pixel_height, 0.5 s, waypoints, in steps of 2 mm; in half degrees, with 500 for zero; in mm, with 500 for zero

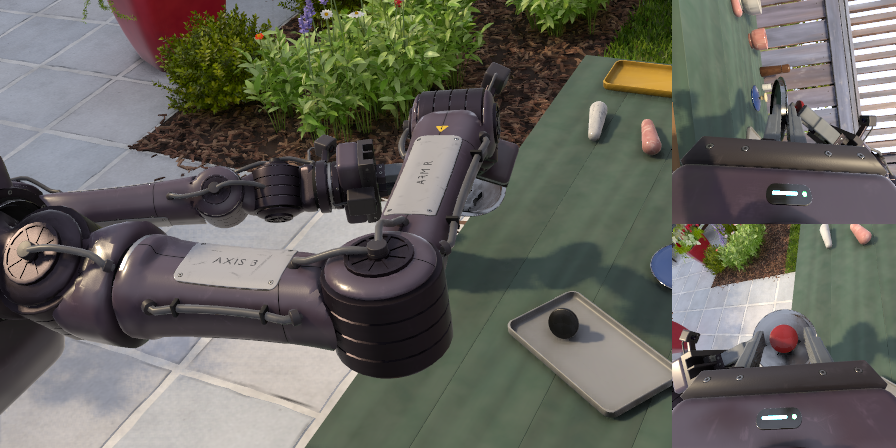R 79 687 1078, 7 65 76, 91 27 -31, 54. L 33 712 1102, 100 -1 -2, -1 -98 -22, 8. Camera 1662, -8 57 82, 99 13 0

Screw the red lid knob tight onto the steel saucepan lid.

R468164487512504497500 L432174475500500500492
